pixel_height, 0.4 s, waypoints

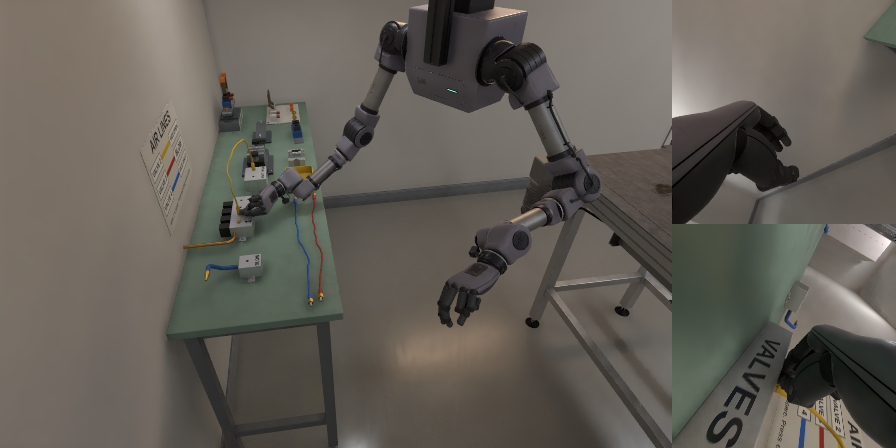R -368 843 1198, -96 20 -18, 18 -2 -98, 0, tips 12 47 119, 20 47 124, 5 52 124, -12 42 56, -28 40 51. L 237 716 581, -23 82 -52, 83 44 34, 30, tips 15 -25 125, 22 -69 125, 5 -70 125, -11 -40 66, -27 -38 59. Base. Camera 904, -2 60 80, 100 4 0

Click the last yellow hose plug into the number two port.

R240209071500500502500t507518491i499488494m500486492r500500501l500499501 L452318189500500500501t500500500i500500500m500500500r500500500l500500500 B500500500
